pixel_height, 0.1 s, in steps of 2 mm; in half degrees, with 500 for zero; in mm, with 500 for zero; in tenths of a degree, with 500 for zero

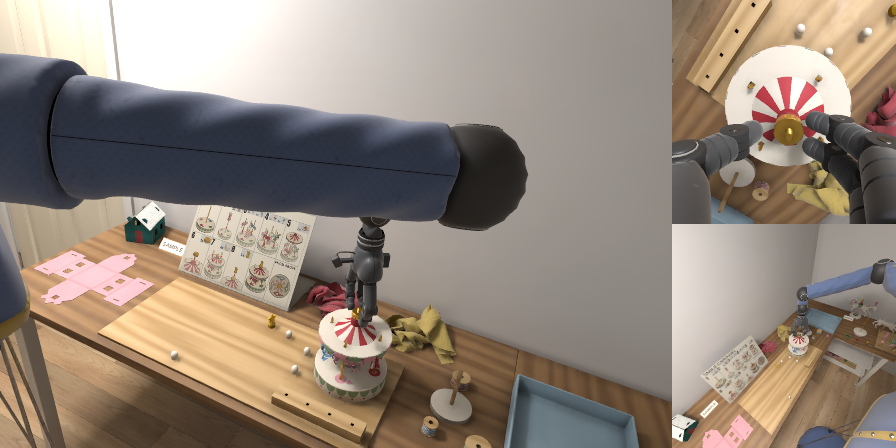R 124 667 879, 0 100 -1, -19 1 98, 42, tips 0 -34 176, 15 32 178, -15 31 178. Base. Camera 1645, 4 45 89, 100 -10 0

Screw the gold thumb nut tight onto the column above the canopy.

R359310488500452501500t500499500i500500500m500500500 B500500500
